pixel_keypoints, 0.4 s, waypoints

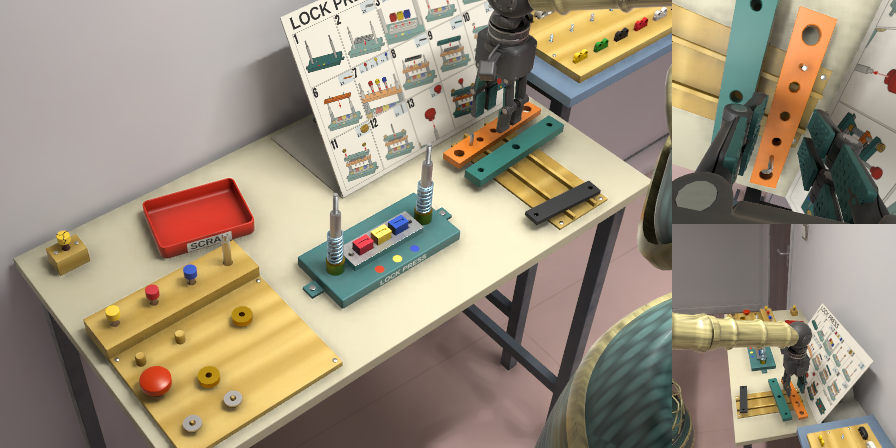R 265 -188 1659, 0 71 71, -68 -52 52, 42. Base. Camera 1117, 0 -70 -71

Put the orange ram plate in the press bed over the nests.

R664268517670368517642342516 B500500500
